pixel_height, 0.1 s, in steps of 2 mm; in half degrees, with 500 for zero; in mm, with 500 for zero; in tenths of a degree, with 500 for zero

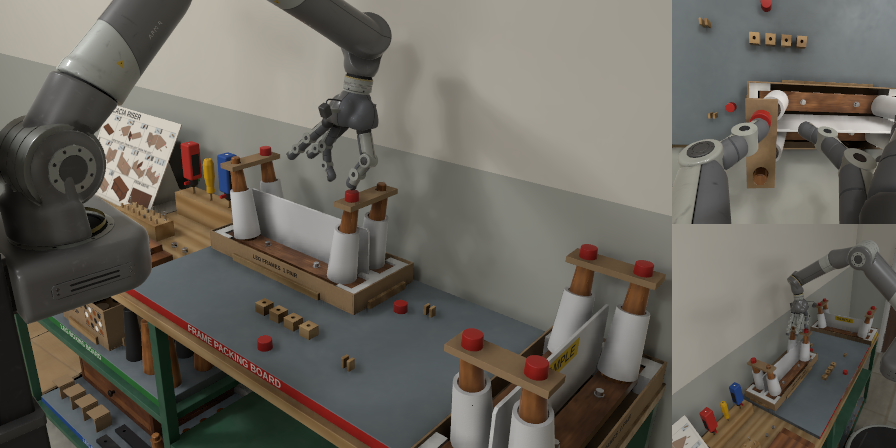R 13 428 1282, -17 98 -8, -73 -7 68, 35, tips 0 -31 176, 30 124 157, 0 28 178, -30 124 158. Base. Camera 1515, 0 39 92, 100 0 0

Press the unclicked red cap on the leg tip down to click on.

R339178538500500500501t500500500i500499500m500500500r500501500 B500500500
